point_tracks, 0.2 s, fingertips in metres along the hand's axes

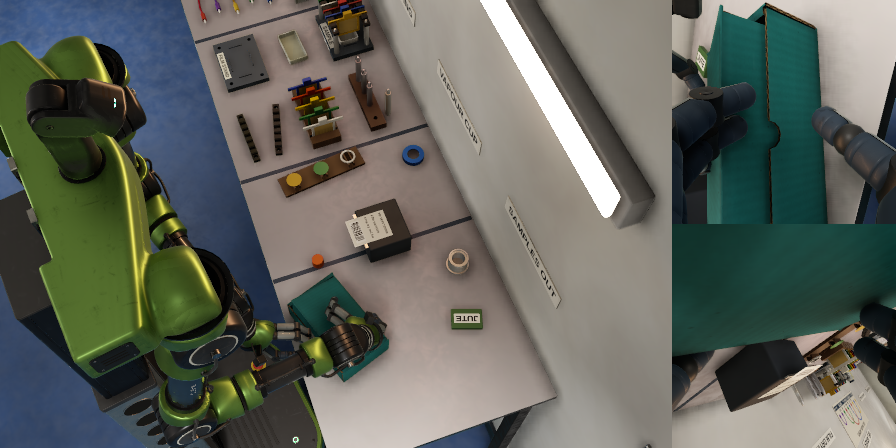R 42 206 1883, -15 -30 94, -92 -31 -24, 88, tips 0 -53 145, 12 53 146, -12 52 147. L -78 287 1848, 86 31 41, -51 62 59, 37, tips 0 26 145, 12 -25 147, -12 -30 147. Base. Camera 2707, -5 -46 -88
0: (362.2, 332.4, 1.770)
1: (373.9, 317.1, 1.896)
2: (331.8, 304.2, 1.870)
3 thumb: (0.000, -0.053, 0.145)
4 index: (0.012, 0.053, 0.146)
5 middle: (-0.012, 0.052, 0.147)
10: (254.4, 334.1, 1.799)
11: (295.3, 353.7, 1.865)
12: (307.2, 340.6, 1.831)
13 thumb: (0.000, 0.026, 0.145)
14 index: (0.012, -0.025, 0.147)
15 middle: (-0.012, -0.030, 0.147)
base: (0.000, 0.000, 0.000)

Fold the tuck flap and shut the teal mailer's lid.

0: (357.1, 336.8, 1.778)
1: (373.8, 317.3, 1.898)
2: (331.6, 307.2, 1.882)
4 index: (0.012, 0.046, 0.147)
10: (246.2, 334.5, 1.778)
11: (288.0, 354.2, 1.844)
12: (299.5, 341.4, 1.811)
13 thumb: (0.000, 0.027, 0.145)
14 index: (0.012, -0.026, 0.147)
15 middle: (-0.012, -0.026, 0.147)
